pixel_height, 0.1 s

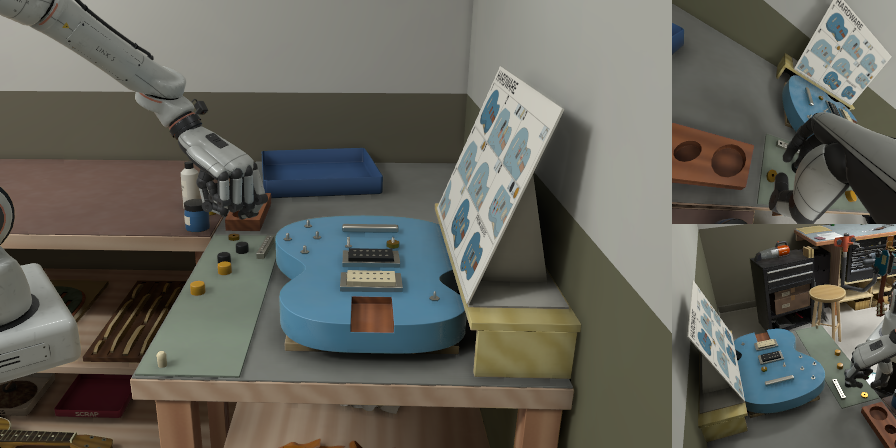R -209 468 1277, 0 100 0, 92 0 -38, 10, tips 24 44 155, 25 89 157, 9 62 105, -14 57 94, -30 55 85. Base. Camera 512, 0 35 94, 100 0 0

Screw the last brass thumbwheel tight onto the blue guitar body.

R232219041500500500501t500500500i499500500m500500499r500501500l500500500 B500500500
